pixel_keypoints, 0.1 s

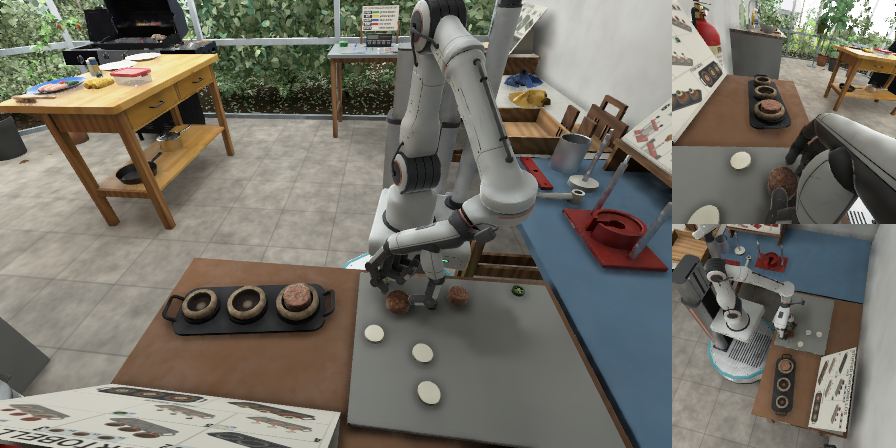R 130 159 663, -18 94 29, -87 -29 40, 25, tips 24 34 155, 23 99 157, 9 62 105, -14 57 94, -31 56 85. Camera 580, -3 -78 -63

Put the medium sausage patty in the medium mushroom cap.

R574537507568619509551609504t500499501i501495500m500500499r500500500l501500499
